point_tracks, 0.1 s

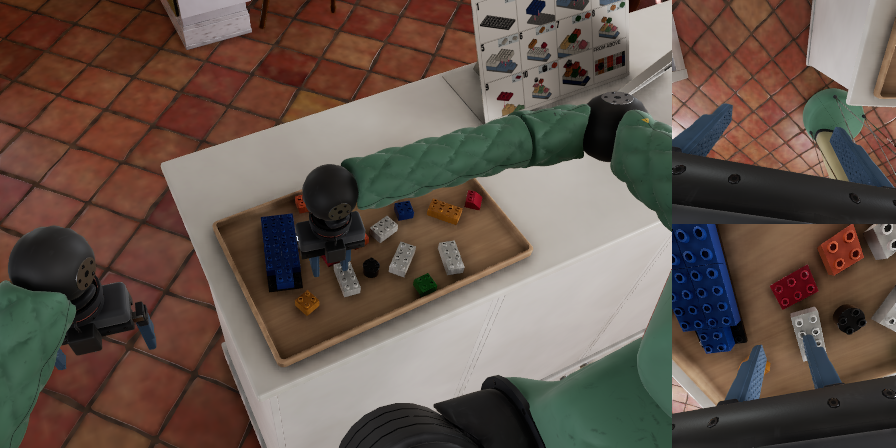R -11 77 1160, -1 60 80, 97 -20 16, 42. L -315 171 872, -1 60 80, 97 -20 16, 110. Base. Camera 1033, 1 -60 -80
0: (329.2, 225.5, 1.064)
1: (312.2, 268.7, 1.155)
2: (345.5, 261.6, 1.165)
10: (76.9, 304.4, 0.776)
11: (152.7, 337.5, 0.882)
12: (55.2, 359.5, 0.861)
base: (0.000, 0.000, 0.000)

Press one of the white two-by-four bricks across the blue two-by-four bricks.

0: (345.1, 225.9, 1.065)
1: (327.1, 269.7, 1.155)
2: (359.8, 261.4, 1.167)
10: (76.4, 304.4, 0.776)
11: (152.4, 337.6, 0.882)
12: (54.9, 359.7, 0.861)
